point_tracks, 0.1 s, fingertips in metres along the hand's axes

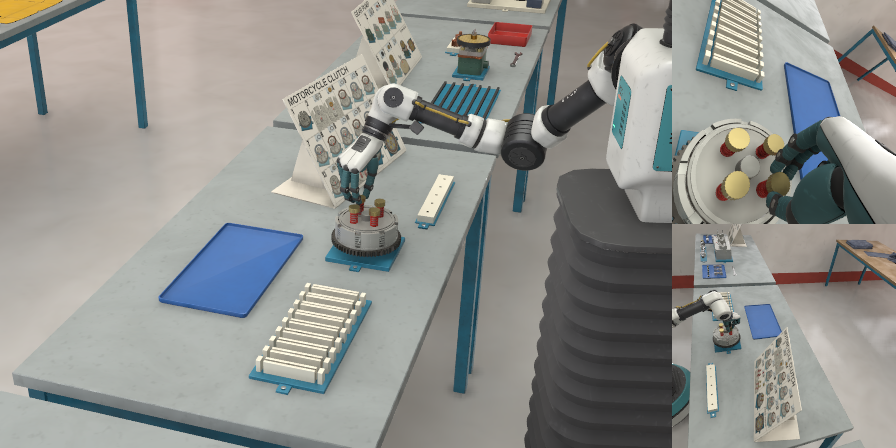R 56 -63 2104, 0 88 47, -72 33 -61, 17, tips 14 30 124, 24 61 125, 7 62 125, -10 40 63, -21 39 56. Base. Camera 1054, 1 -88 -47
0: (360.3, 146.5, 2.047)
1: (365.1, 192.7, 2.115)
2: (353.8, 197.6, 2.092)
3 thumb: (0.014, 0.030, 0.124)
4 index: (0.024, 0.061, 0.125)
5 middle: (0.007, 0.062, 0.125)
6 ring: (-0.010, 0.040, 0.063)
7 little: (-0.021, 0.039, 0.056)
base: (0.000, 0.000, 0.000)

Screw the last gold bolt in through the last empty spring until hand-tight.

0: (360.2, 146.5, 2.047)
1: (363.8, 194.7, 2.106)
2: (354.5, 195.8, 2.100)
3 thumb: (0.018, 0.052, 0.117)
4 index: (0.022, 0.049, 0.122)
5 middle: (0.005, 0.052, 0.121)
6 ring: (-0.010, 0.040, 0.060)
7 little: (-0.020, 0.039, 0.054)
